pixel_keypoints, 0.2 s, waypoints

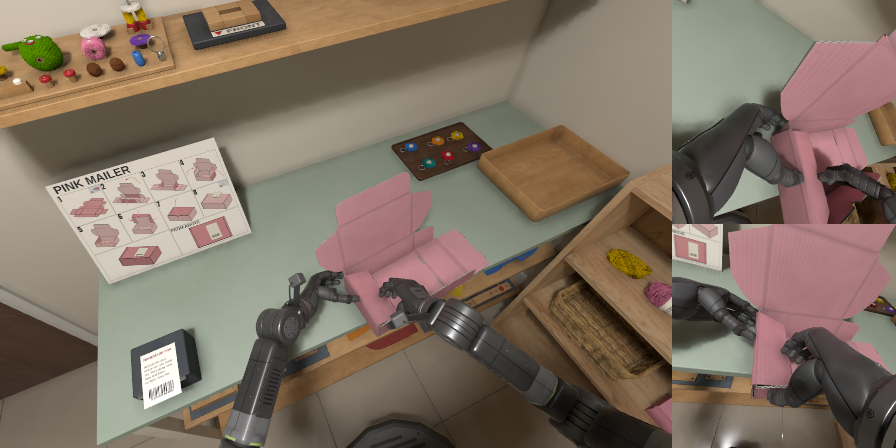R 125 203 780, -33 57 75, -13 -82 56, 63, tips 14 6 125, 21 84 126, 4 84 125, -13 80 122, -27 82 109. L 28 159 824, 91 5 40, 34 45 -83, 85, tips 15 2 124, 22 -90 126, 4 -106 126, -12 -102 121, -27 -88 109. Base. Camera 1640, -4 -59 -80

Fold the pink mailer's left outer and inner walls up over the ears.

R578603484553647504548601489t501502500i500499500m500500500r500500500l500500500 L465594500518610504504575496t500498501i500506501m500500500r500500500 B500500500
